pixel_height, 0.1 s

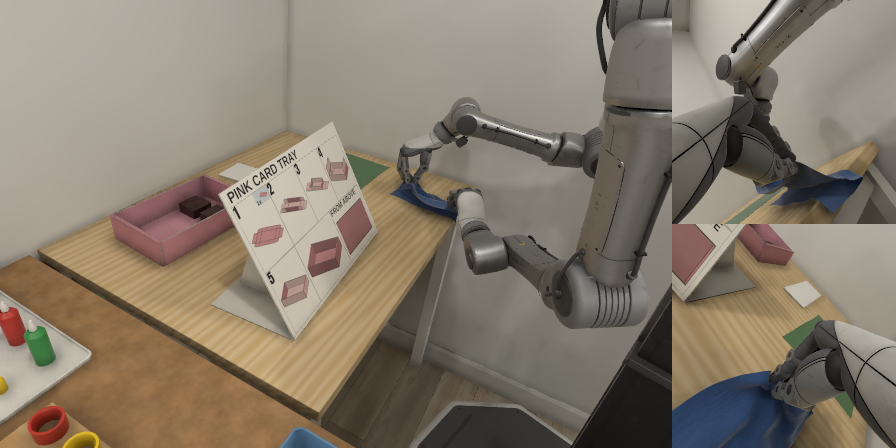R 255 564 1133, -1 100 0, -99 -1 17, 0, tips 17 43 135, 25 55 136, 7 55 135, -11 52 132. L 369 567 1015, -6 50 87, 4 87 -49, 0, tips 17 -41 135, 21 -55 136, 7 -53 136, -12 -52 131. Base. Camera 630, 4 54 84, 100 -7 0

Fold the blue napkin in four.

R411175077500503500501t503523490i496486494m499493497r500501500 L461198078t503474489i500514494m499509496r500500500 B500500500
